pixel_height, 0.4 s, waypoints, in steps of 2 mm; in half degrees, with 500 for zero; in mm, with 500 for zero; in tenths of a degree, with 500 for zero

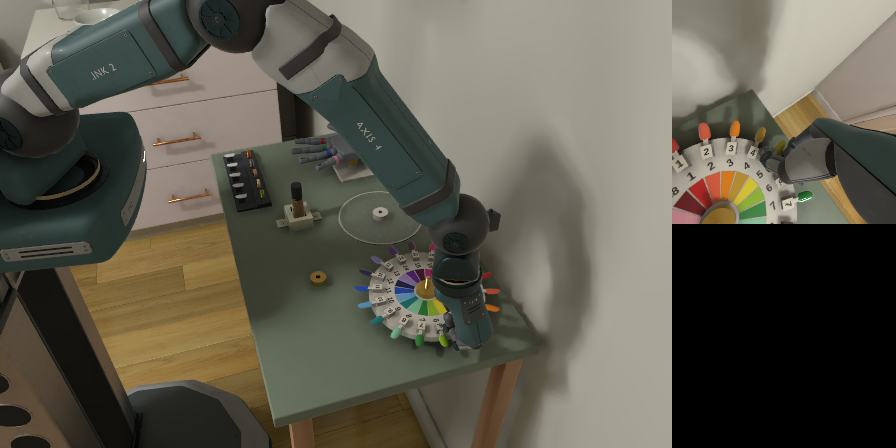R 159 679 560, -21 83 51, 45 55 -71, 0, tips 47 50 114, 20 47 121, 5 33 82. Base. Camera 1517, -1 64 77, 100 2 0

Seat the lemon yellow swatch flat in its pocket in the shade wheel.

R449326419499500496500t498504500i501501501m500501500 B500500500
